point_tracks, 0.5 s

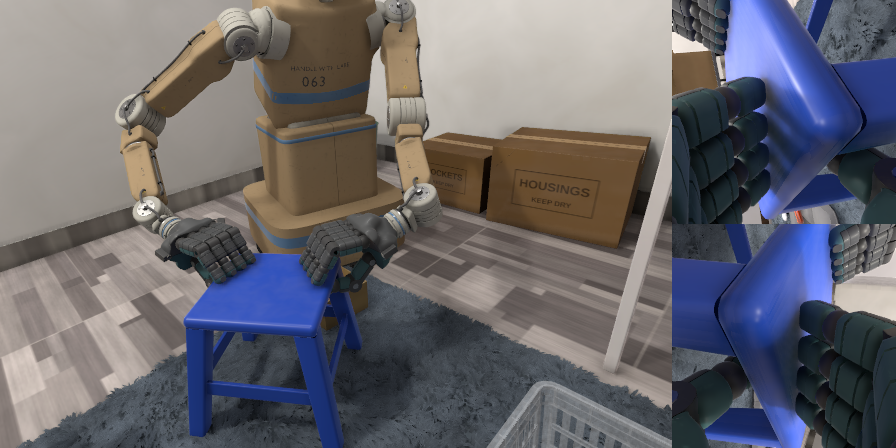R -229 106 889, 80 48 -37, 20 -79 -58, 24, tips 0 -29 179, 43 21 183, 14 21 183, -14 21 183, -43 21 183. L -31 106 856, -83 55 -10, 44 75 50, 31, tips 0 33 180, 43 -24 182, 14 -24 182, -14 -24 182, -43 -24 182. Camera 739, -7 -90 -43
0: (193.1, 244.3, 0.934)
1: (229.3, 279.0, 0.902)
2: (230.3, 264.3, 0.876)
3: (0.000, -0.029, 0.179)
4: (0.043, 0.021, 0.183)
5: (0.014, 0.021, 0.183)
6: (-0.014, 0.021, 0.183)
7: (-0.043, 0.021, 0.183)
10: (367.2, 241.9, 0.868)
11: (325.6, 282.0, 0.869)
12: (314.6, 265.3, 0.843)
13: (0.000, 0.033, 0.180)
14: (0.043, -0.024, 0.182)
15: (0.014, -0.024, 0.182)
16: (-0.014, -0.024, 0.182)
17: (-0.043, -0.024, 0.182)

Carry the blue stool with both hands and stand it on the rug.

0: (192.8, 244.5, 0.932)
1: (229.3, 277.1, 0.897)
2: (230.0, 267.4, 0.880)
3: (0.000, -0.003, 0.170)
4: (0.043, 0.009, 0.179)
5: (0.014, 0.009, 0.179)
6: (-0.014, 0.010, 0.179)
7: (-0.043, 0.010, 0.179)
10: (368.0, 242.6, 0.869)
11: (329.1, 286.3, 0.875)
12: (313.3, 262.9, 0.839)
13: (0.000, 0.041, 0.180)
14: (0.043, -0.038, 0.183)
15: (0.014, -0.038, 0.183)
16: (-0.014, -0.037, 0.183)
17: (-0.043, -0.036, 0.183)
